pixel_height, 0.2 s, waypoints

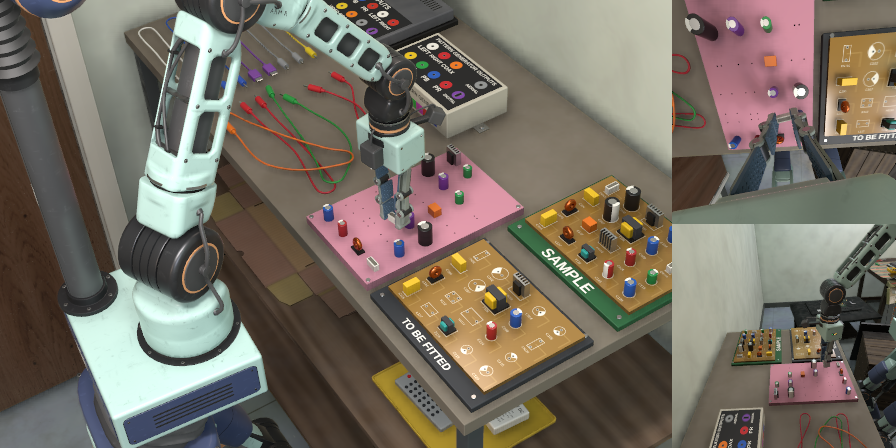R 3 1246 1356, 0 100 0, 67 0 -75, 23. Camera 1312, -5 68 73, 100 7 0

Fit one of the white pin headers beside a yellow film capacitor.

R417212072500458500492
